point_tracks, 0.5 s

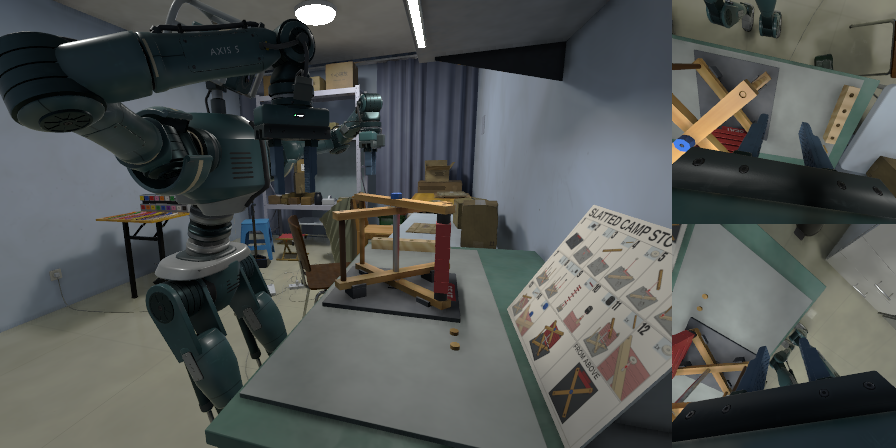R -66 -62 527, 2 98 18, -85 11 -51, 43. L 113 -171 1050, 3 98 19, 34 -19 92, 44. Base. Camera 375, -3 -98 -19
0: (291.2, 107.7, 0.505)
1: (311.3, 184.1, 0.543)
2: (276.0, 186.0, 0.511)
10: (369.5, 132.1, 1.028)
11: (372.2, 170.0, 1.080)
12: (367.4, 170.8, 1.021)
base: (0.000, 0.000, 0.000)

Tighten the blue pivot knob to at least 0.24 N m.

done
